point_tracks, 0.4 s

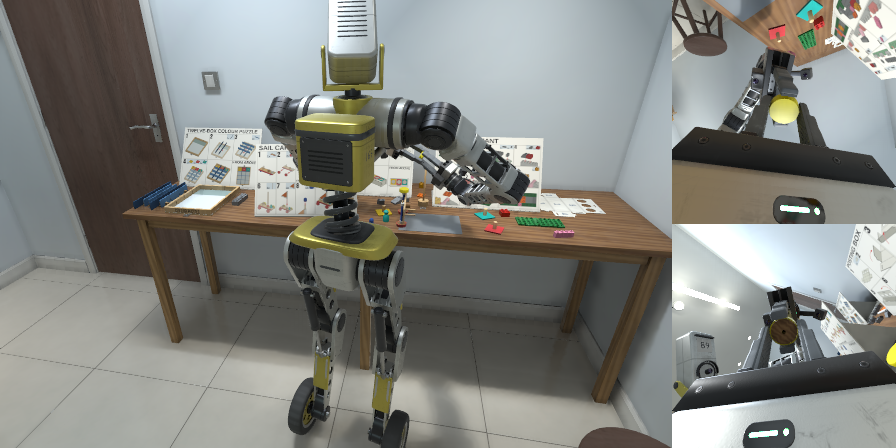R 324 -242 1389, -70 -67 26, -9 44 89, 37. L 316 -249 1391, 83 54 -18, 56 -72 42, 37. Base. Camera 643, -3 -90 -44
0: (448.2, 178.0, 1.358)
1: (425.3, 152.6, 1.364)
2: (420.7, 161.8, 1.414)
10: (393.0, 139.4, 1.412)
11: (424.2, 150.6, 1.403)
12: (417.1, 160.5, 1.379)
base: (0.000, 0.000, 0.000)

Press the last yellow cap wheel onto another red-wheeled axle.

0: (448.3, 178.0, 1.358)
1: (426.0, 151.4, 1.357)
2: (420.2, 163.0, 1.421)
10: (393.0, 139.5, 1.412)
11: (423.6, 151.5, 1.401)
12: (417.8, 159.7, 1.381)
